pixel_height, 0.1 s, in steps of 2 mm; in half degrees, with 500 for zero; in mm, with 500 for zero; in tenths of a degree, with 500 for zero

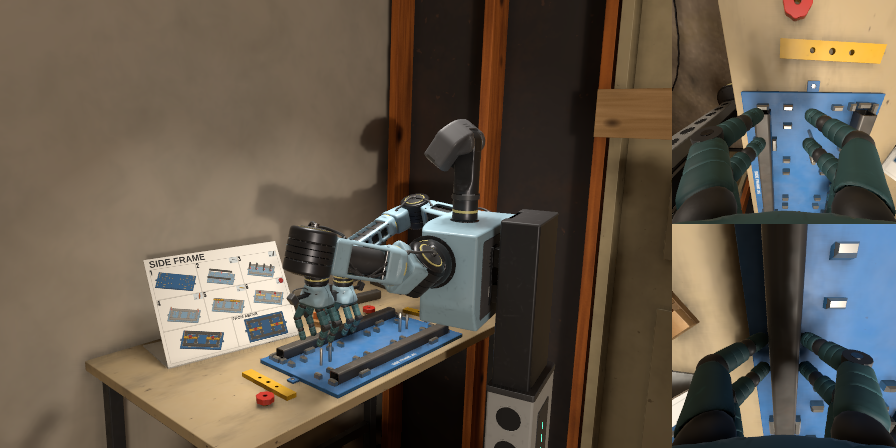R 23 643 1688, 0 100 0, 73 0 -69, 33, tips 19 -24 131, 19 25 131, -19 25 131, -19 -24 131. L -43 550 1385, 0 100 1, -73 0 69, 42, tips 18 29 131, 19 -29 131, -19 -29 131, -19 30 131. Base. Camera 1531, 0 19 98, 100 -1 0

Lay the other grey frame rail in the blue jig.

R346318455500497500506t500497500i500503500m500504500r500496500 L316335491500500500501t500500500i500500500m500500500r500500500 B500500500
